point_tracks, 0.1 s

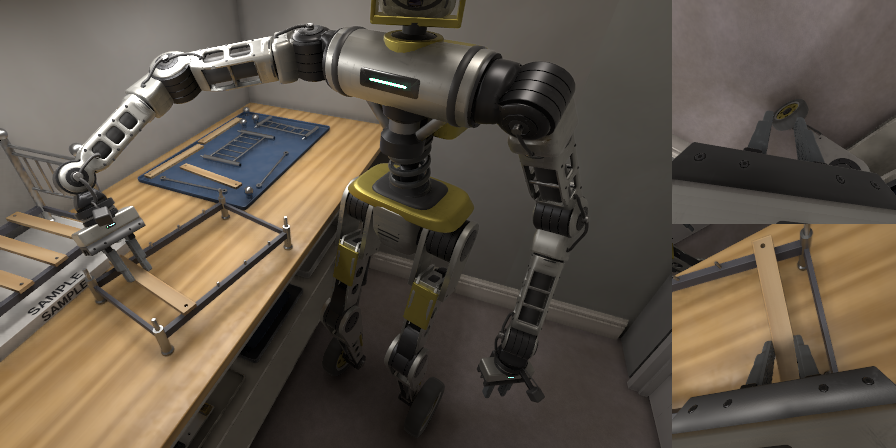R -405 95 773, 38 86 34, -56 51 -65, 28. L 399 421 955, 0 79 61, -99 7 -9, 30. Base. Camera 1430, 0 -79 -62
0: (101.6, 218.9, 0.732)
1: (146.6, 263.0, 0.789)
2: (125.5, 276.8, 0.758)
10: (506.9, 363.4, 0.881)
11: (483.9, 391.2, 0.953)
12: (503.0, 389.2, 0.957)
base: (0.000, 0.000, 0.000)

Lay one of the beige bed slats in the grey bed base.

0: (102.6, 221.0, 0.735)
1: (141.5, 268.7, 0.783)
2: (132.6, 274.5, 0.770)
